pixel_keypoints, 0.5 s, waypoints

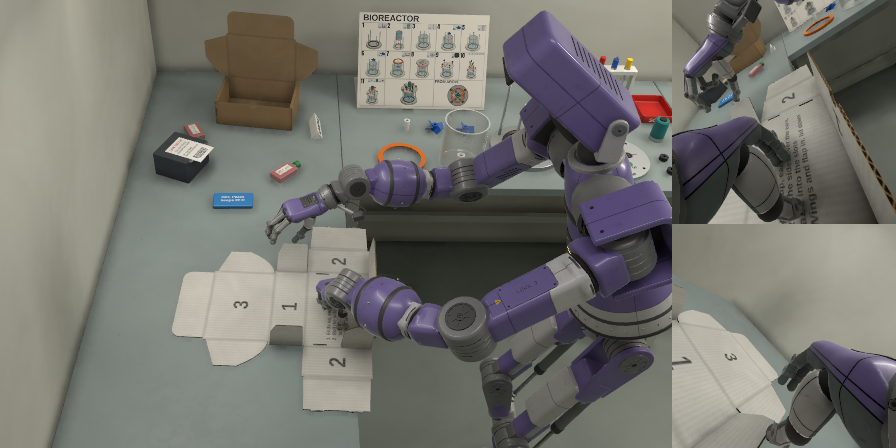R -127 35 1819, -47 69 55, -81 -9 -58, 51, tips 13 14 124, 24 79 125, 6 80 126, -10 40 66. L -1 212 1734, -4 75 66, 29 64 -71, 49, tips 15 -15 124, 24 -78 125, 6 -80 125, -10 -40 66. Base. Camera 2137, 4 -74 -67

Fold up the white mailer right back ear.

R469474534459525531438523534t509504500i500500500m501501500r499500500 L500587508504659503494624508t500500500i500486500m501497503r499500500 B500500500
